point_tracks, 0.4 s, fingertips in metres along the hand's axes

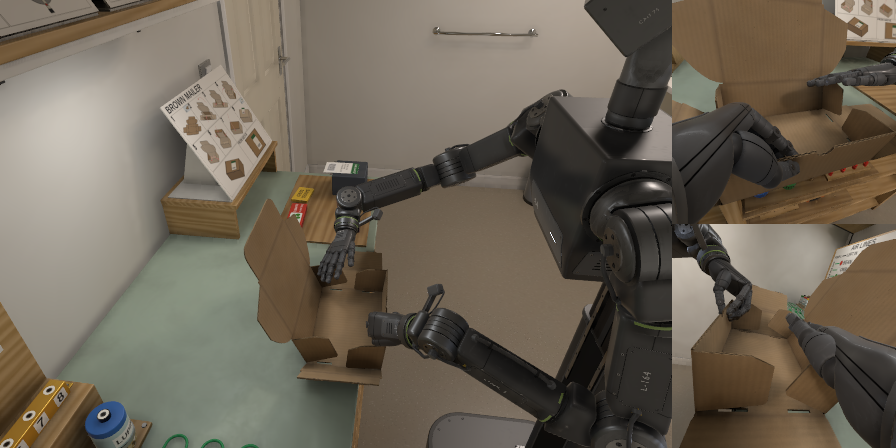R 39 128 1058, 24 97 3, -51 16 -85, 25, tips 46 87 63, 23 121 81, 3 129 85, -15 121 82, -34 104 71. L 99 203 915, 8 19 98, 100 5 -9, 0, tips 12 -29 104, 18 -39 104, 3 -42 103, -11 -42 101, -22 -42 92. Base. Camera 1599, -1 -83 -56
0: (339.1, 227.8, 1.054)
1: (355.3, 273.0, 1.077)
2: (346.6, 277.8, 1.039)
3 thumb: (0.046, 0.087, 0.063)
4 index: (0.023, 0.121, 0.081)
5 middle: (0.003, 0.129, 0.085)
6 ring: (-0.015, 0.121, 0.082)
7 little: (-0.034, 0.104, 0.071)
10: (383.9, 321.2, 0.798)
11: (386.8, 319.5, 0.914)
12: (377.3, 318.9, 0.916)
13 thumb: (0.012, -0.029, 0.104)
14 index: (0.018, -0.039, 0.104)
15 middle: (0.003, -0.042, 0.103)
16 ring: (-0.011, -0.042, 0.101)
17 little: (-0.022, -0.042, 0.092)
base: (0.000, 0.000, 0.000)

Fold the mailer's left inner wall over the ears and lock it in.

0: (348.0, 230.3, 1.056)
1: (359.2, 276.4, 1.083)
2: (351.5, 280.7, 1.044)
3 thumb: (0.046, 0.088, 0.062)
4 index: (0.023, 0.122, 0.080)
5 middle: (0.004, 0.129, 0.086)
7 little: (-0.034, 0.102, 0.072)
10: (383.7, 321.5, 0.798)
11: (386.8, 319.8, 0.915)
12: (377.0, 319.2, 0.916)
13 thumb: (0.012, -0.044, 0.098)
14 index: (0.016, -0.029, 0.099)
15 middle: (0.004, -0.040, 0.103)
16 ring: (-0.010, -0.040, 0.101)
17 little: (-0.023, -0.041, 0.091)
